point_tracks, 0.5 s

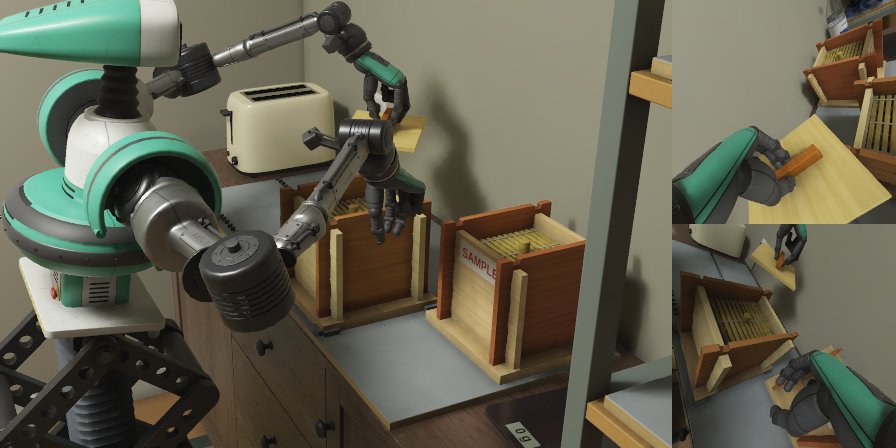R 82 12 1471, 0 91 41, 50 -36 79, 27, tips 15 26 124, 24 68 125, 6 67 125, -10 40 66, -22 39 59. L 97 -204 1802, 1 91 42, -97 -9 22, 9, tips 15 -35 124, 23 -59 126, 5 -59 125, -10 -40 63, -21 -39 56. Base. Camera 842, 0 -91 -41
0: (387.5, 160.5, 1.422)
1: (379.1, 235.7, 1.453)
2: (392.4, 225.2, 1.490)
3: (0.015, 0.026, 0.124)
4: (0.024, 0.068, 0.125)
5: (0.006, 0.067, 0.125)
6: (-0.010, 0.040, 0.066)
7: (-0.022, 0.039, 0.059)
10: (384.7, 60.0, 1.752)
11: (376.8, 119.3, 1.805)
12: (391.2, 120.2, 1.799)
13: (0.015, -0.035, 0.124)
14: (0.023, -0.059, 0.126)
15: (0.005, -0.059, 0.125)
16: (-0.010, -0.040, 0.063)
17: (-0.021, -0.039, 0.056)
base: (0.000, 0.000, 0.000)

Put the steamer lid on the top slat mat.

0: (387.4, 160.4, 1.422)
1: (379.0, 235.6, 1.453)
2: (392.2, 225.1, 1.490)
5: (0.006, 0.068, 0.125)
7: (-0.021, 0.039, 0.059)
10: (371.9, 70.2, 1.670)
11: (367.0, 131.7, 1.725)
12: (375.9, 133.6, 1.714)
13: (0.017, -0.051, 0.119)
14: (0.022, -0.051, 0.124)
15: (0.005, -0.052, 0.122)
17: (-0.021, -0.039, 0.057)
